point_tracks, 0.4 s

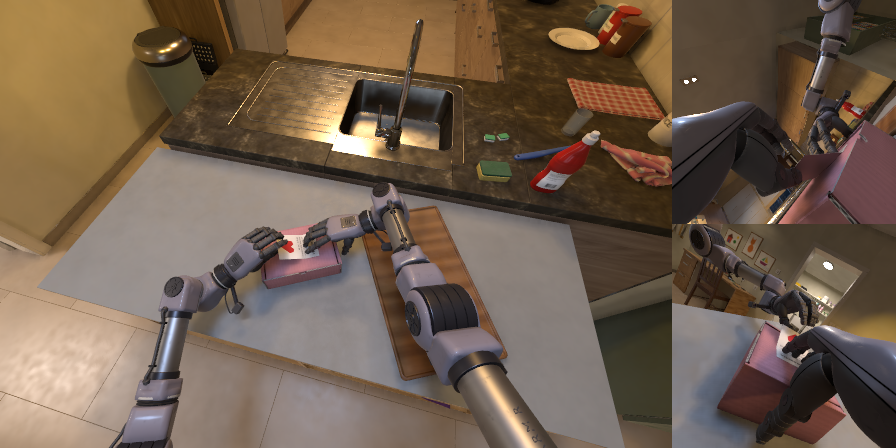R -26 76 785, -44 57 69, -89 -16 -43, 96, tips 15 -12 123, 26 106 124, 5 110 124, -16 108 122, -39 99 105. L -151 55 719, 62 -37 70, -46 55 70, 32, tips 18 -20 125, 22 -66 126, 5 -67 126, -12 -63 121, -32 -64 110. Base. Head 0 58. Camera 1597, 0 -53 -85
0: (345.0, 225.7, 0.702)
1: (343.4, 251.3, 0.810)
2: (307.4, 246.5, 0.760)
3: (0.015, -0.012, 0.123)
4: (0.026, 0.106, 0.124)
5: (0.005, 0.110, 0.124)
6: (-0.016, 0.108, 0.122)
7: (-0.039, 0.099, 0.105)
10: (239.3, 265.2, 0.635)
11: (275.3, 248.5, 0.737)
12: (281.3, 238.8, 0.701)
13: (0.018, -0.020, 0.125)
14: (0.022, -0.066, 0.126)
15: (0.005, -0.067, 0.126)
16: (-0.012, -0.063, 0.121)
17: (-0.032, -0.064, 0.110)
base: (0.000, 0.000, 0.000)
head: (0.000, 1.013)

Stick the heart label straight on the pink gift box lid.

0: (344.1, 228.8, 0.709)
1: (344.3, 254.3, 0.814)
2: (309.5, 250.3, 0.773)
3: (0.015, -0.011, 0.123)
4: (0.026, 0.102, 0.125)
5: (0.005, 0.083, 0.127)
6: (-0.015, 0.099, 0.123)
7: (-0.040, 0.102, 0.103)
10: (223.0, 261.9, 0.610)
11: (260.1, 252.1, 0.727)
12: (271.6, 233.7, 0.668)
13: (0.012, 0.003, 0.121)
14: (0.024, -0.085, 0.126)
15: (0.005, -0.085, 0.126)
16: (-0.014, -0.083, 0.122)
17: (-0.036, -0.084, 0.110)
